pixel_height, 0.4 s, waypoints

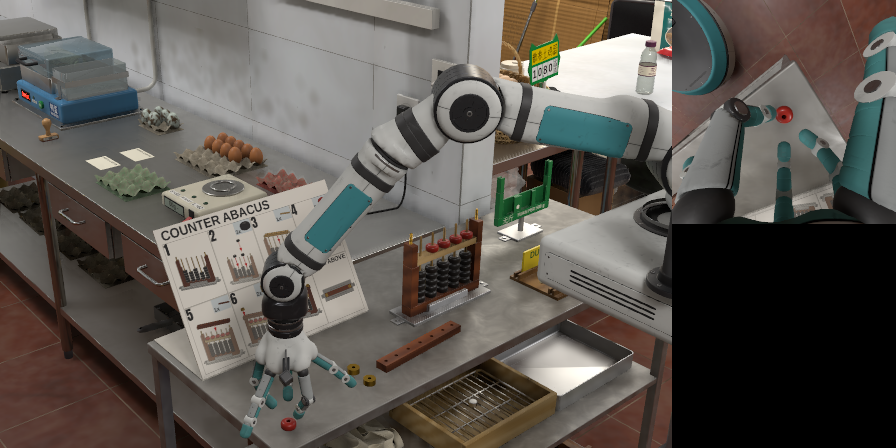R -88 936 1311, 0 100 0, -63 0 78, 41, tips 0 -28 146, 112 -37 129, 16 23 146, -17 23 146, -113 -36 129. Base. Camera 987, 0 41 91, 100 0 0

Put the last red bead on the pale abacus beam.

R287414028500500500496t500503500i500500500m499498500r502497500l500500500 B500500500
